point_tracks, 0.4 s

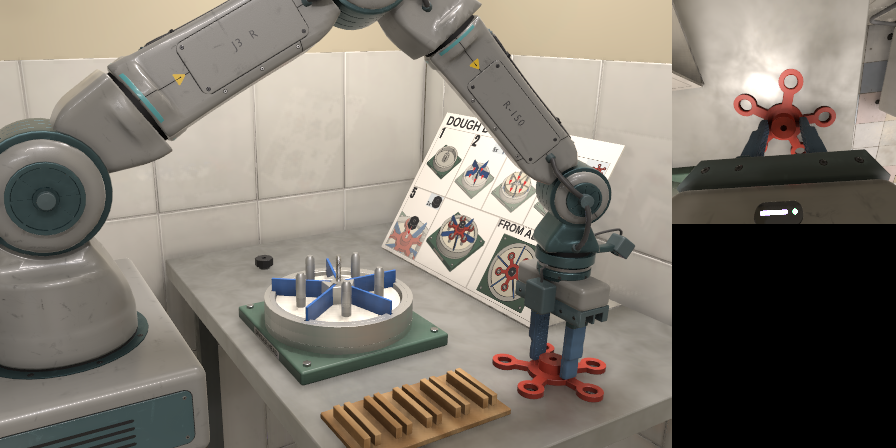R 280 174 838, 0 95 30, 44 27 -86, 44. Base. Camera 1257, 0 -96 -30
0: (562.0, 271.3, 0.802)
1: (534.7, 347.1, 0.865)
2: (570.7, 369.3, 0.810)
base: (0.000, 0.000, 0.000)

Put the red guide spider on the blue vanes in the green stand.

0: (562.1, 271.2, 0.802)
1: (540.8, 350.7, 0.855)
2: (564.0, 365.0, 0.820)
